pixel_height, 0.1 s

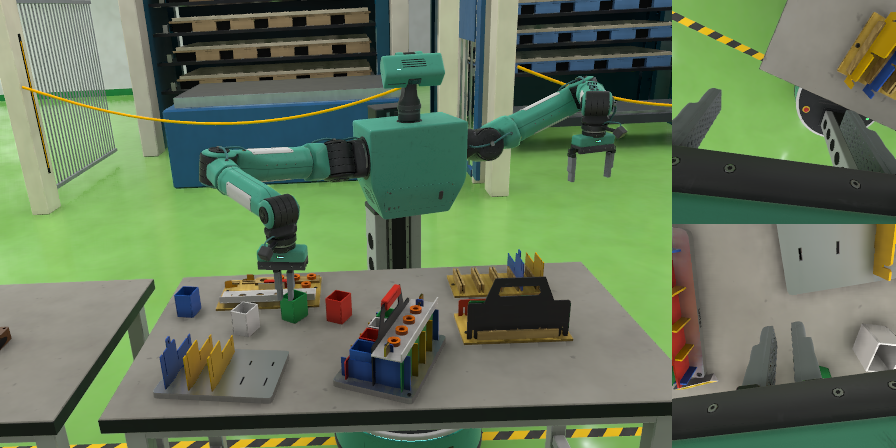R -152 636 1272, -1 100 0, -99 -1 13, 15. L 720 504 1694, 0 100 0, -97 0 -25, 110. Base. Camera 815, -2 34 94, 100 5 0

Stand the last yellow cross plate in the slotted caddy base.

R305286184500499499500 L588174311500500500500 B500500500
